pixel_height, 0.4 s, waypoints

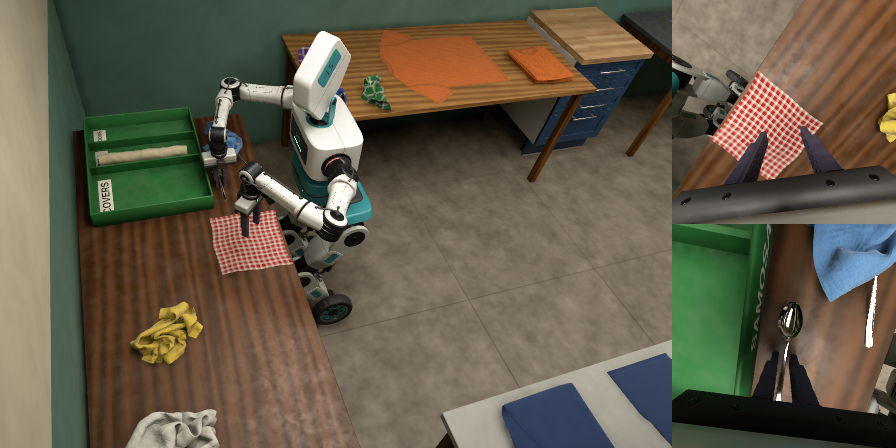R -285 1593 1588, 0 100 0, 93 0 36, 20. L -122 1429 1223, 0 100 0, -43 0 -90, 60. Base. Camera 1606, 9 74 66, 99 -12 0

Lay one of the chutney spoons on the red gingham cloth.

R220182013500500500488 B500500500
